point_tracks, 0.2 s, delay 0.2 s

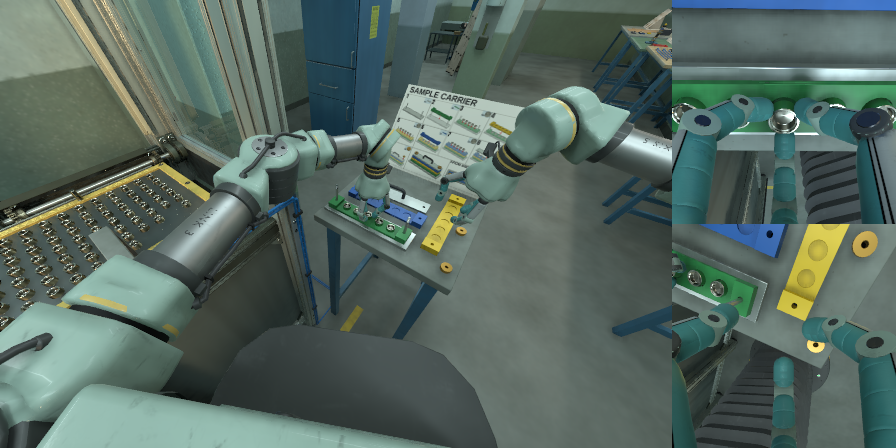R 288 -34 536, -15 49 86, 67 69 -28, 48, tips 0 -47 147, 21 12 147, -21 12 147. L 100 -32 698, -1 68 73, 99 9 -7, 20, tips 0 18 146, 16 -9 146, -16 -9 146. Base. Head 8 47. Camera 532, 0 -68 -74
0: (493.6, 175.2, 0.433)
1: (444.0, 199.4, 0.546)
2: (467.4, 218.8, 0.527)
3: (0.000, -0.047, 0.147)
4: (0.021, 0.012, 0.147)
5: (-0.021, 0.012, 0.147)
10: (372.2, 181.2, 0.610)
11: (373.7, 213.3, 0.696)
12: (360.7, 212.2, 0.699)
13: (0.000, 0.018, 0.146)
14: (0.016, -0.009, 0.146)
15: (-0.016, -0.009, 0.146)
base: (0.000, 0.000, 0.000)
head: (0.140, 0.821)

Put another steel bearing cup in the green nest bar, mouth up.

0: (493.5, 175.2, 0.433)
1: (444.1, 199.5, 0.545)
2: (467.3, 218.7, 0.527)
4: (0.022, 0.012, 0.146)
5: (-0.022, 0.013, 0.147)
10: (372.2, 182.5, 0.613)
11: (371.4, 214.1, 0.700)
12: (363.1, 213.4, 0.702)
13: (0.000, 0.013, 0.144)
14: (0.010, -0.006, 0.143)
15: (-0.011, -0.006, 0.144)
head: (0.138, 0.821)
